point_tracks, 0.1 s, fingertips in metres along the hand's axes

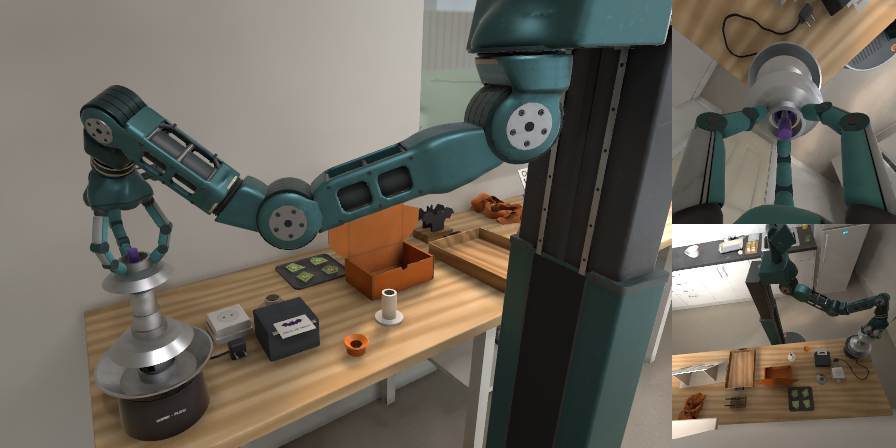R -333 54 703, 3 93 37, 68 25 -69, 45, tips 0 -31 152, 28 16 152, -26 15 152. Base. Camera 1387, -3 -93 -36
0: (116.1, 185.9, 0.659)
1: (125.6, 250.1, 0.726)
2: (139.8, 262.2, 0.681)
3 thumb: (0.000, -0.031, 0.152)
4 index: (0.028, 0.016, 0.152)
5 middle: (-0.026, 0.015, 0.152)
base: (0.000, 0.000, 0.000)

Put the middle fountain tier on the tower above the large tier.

0: (119.5, 201.2, 0.668)
1: (130.0, 264.6, 0.730)
2: (141.0, 274.6, 0.695)
3 thumb: (0.000, -0.020, 0.148)
4 index: (0.015, 0.005, 0.146)
5 middle: (-0.013, 0.009, 0.148)
